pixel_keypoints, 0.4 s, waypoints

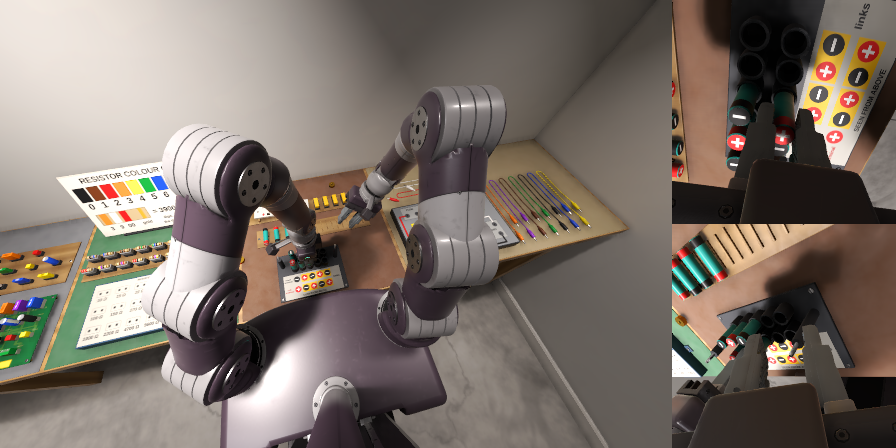R 33 -10 710, -47 55 69, 88 34 33, 30. L -88 105 713, -1 52 85, 23 83 -51, 17. Base. Camera 742, 0 -52 -85

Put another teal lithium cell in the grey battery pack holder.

R531458500503490500516498500 L467524515473556515472544509 B500500500
